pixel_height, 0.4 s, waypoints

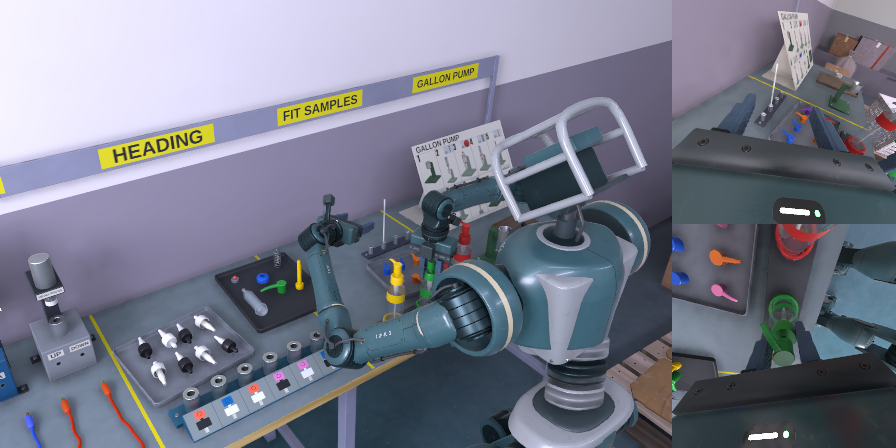R 251 925 1288, 0 100 0, 84 0 -54, 31. L 62 848 1433, 55 24 80, 83 0 -56, 76. Base. Camera 1052, 0 51 86, 100 0 0

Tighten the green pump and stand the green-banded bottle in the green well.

R429274126500500500513 L356221203500500500500 B500500500
